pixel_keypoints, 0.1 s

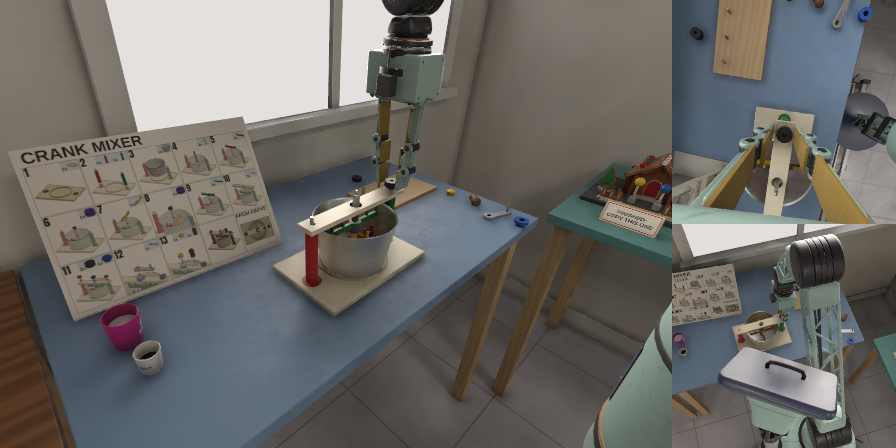R 121 -107 797, -3 86 51, 70 38 -60, 41. Base. Camera 488, 3 -86 -51

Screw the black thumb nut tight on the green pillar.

R561341500542420491568429509
